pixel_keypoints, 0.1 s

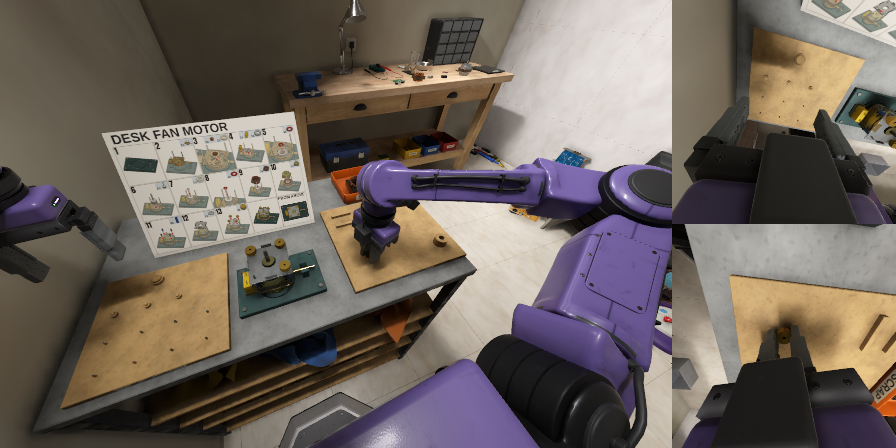R 83 73 547, 0 70 72, -60 -58 56, 20. L -415 59 360, 0 70 72, 92 -28 27, 94. Base. Head -23 46. Camera 477, 0 -70 -72

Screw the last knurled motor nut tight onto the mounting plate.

R540481472537540487530532466 L163468500 B500500500
